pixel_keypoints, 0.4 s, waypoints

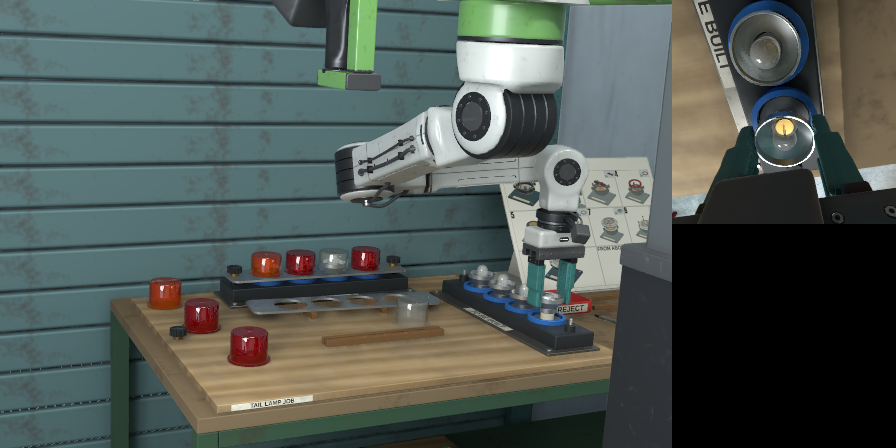R 368 126 1626, -5 98 20, 91 -4 41, 49. Base. Camera 511, 5 -98 -20

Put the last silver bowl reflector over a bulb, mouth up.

R717510501695613502725609500 B500500500
